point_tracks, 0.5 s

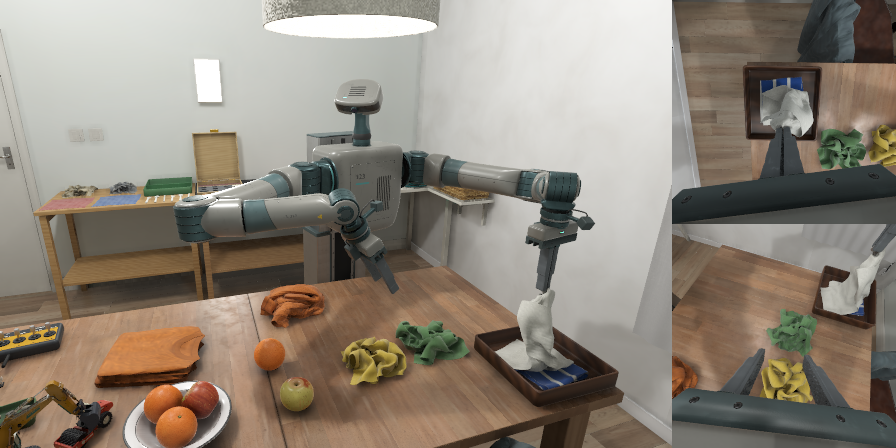R 130 153 1097, 44 75 49, 46 28 -84, 70. L 532 156 1058, 0 95 32, -89 15 -43, 2. Base. Camera 712, 0 -95 -32
0: (365.5, 248.0, 1.039)
1: (374.7, 274.0, 1.135)
2: (393.5, 287.5, 1.059)
10: (549.9, 240.3, 1.019)
11: (539.2, 284.8, 1.053)
12: (544.9, 283.0, 1.063)
base: (0.000, 0.000, 0.000)

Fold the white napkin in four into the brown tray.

0: (365.5, 248.0, 1.039)
1: (374.7, 274.0, 1.135)
2: (393.6, 287.4, 1.059)
10: (554.9, 218.1, 0.996)
11: (544.1, 264.3, 1.030)
12: (549.4, 262.8, 1.039)
